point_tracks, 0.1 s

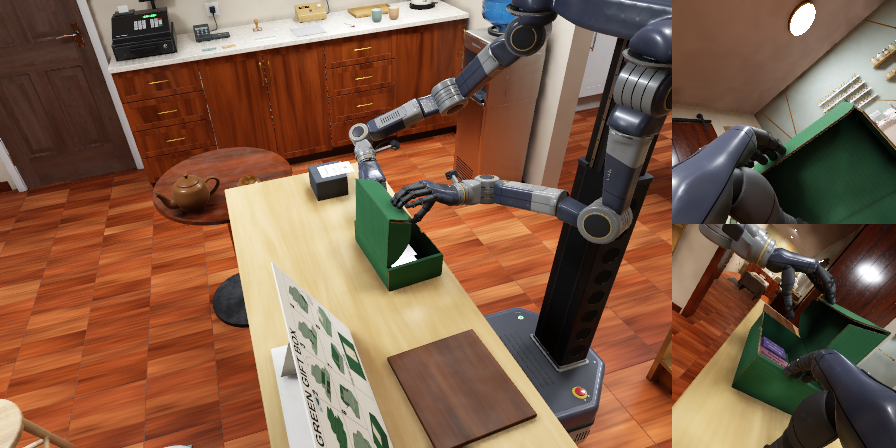R 136 -58 1489, 13 97 22, 13 20 -97, 96, tips 15 -12 123, 21 100 126, 4 106 125, -12 107 122, -28 104 102. L 179 -34 1265, -77 63 10, 54 55 63, 83, tips 15 2 125, 21 -95 126, 4 -96 126, -13 -97 122, -27 -94 107. Base. Camera 914, -7 -80 -60
0: (375.0, 165.4, 1.463)
1: (375.3, 201.1, 1.546)
2: (383.5, 207.5, 1.433)
3: (0.015, -0.012, 0.123)
4: (0.021, 0.100, 0.126)
5: (0.004, 0.106, 0.125)
6: (-0.012, 0.107, 0.122)
7: (-0.028, 0.104, 0.102)
10: (440.0, 180.6, 1.252)
11: (412.3, 221.0, 1.298)
12: (394.5, 198.6, 1.232)
13: (0.015, 0.002, 0.125)
14: (0.021, -0.095, 0.126)
15: (0.004, -0.096, 0.126)
16: (-0.013, -0.097, 0.122)
17: (-0.027, -0.094, 0.107)
base: (0.000, 0.000, 0.000)

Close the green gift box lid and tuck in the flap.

0: (375.3, 168.1, 1.465)
1: (375.9, 203.0, 1.547)
2: (383.3, 210.2, 1.446)
4: (0.021, 0.094, 0.127)
5: (0.005, 0.095, 0.127)
6: (-0.012, 0.107, 0.121)
7: (-0.028, 0.104, 0.103)
10: (440.6, 179.2, 1.251)
11: (410.2, 219.7, 1.293)
12: (393.7, 190.9, 1.218)
13: (0.015, 0.012, 0.122)
14: (0.021, -0.106, 0.124)
15: (0.004, -0.111, 0.125)
16: (-0.013, -0.107, 0.121)
17: (-0.028, -0.105, 0.103)
